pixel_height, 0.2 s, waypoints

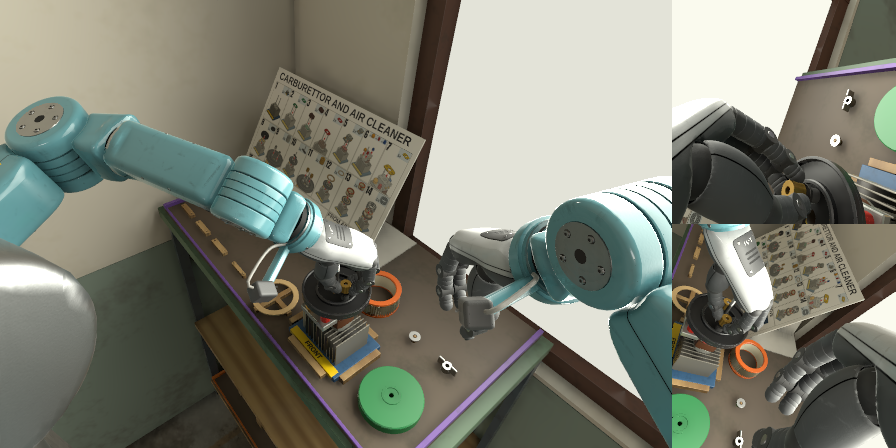R 146 355 283, 0 100 0, -16 0 99, 22, tips 15 28 125, 24 65 125, 7 66 126. L 29 453 407, 0 97 25, -99 4 -17, 7, tips 16 -37 123, 23 -59 125, 7 -60 125. Base. Camera 620, 2 64 77, 100 -4 0

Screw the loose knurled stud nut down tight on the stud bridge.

R461312265500500499501t500500500i500500500m500501500 L344284167500544499493t501483493i499508497m499509496 B500500500
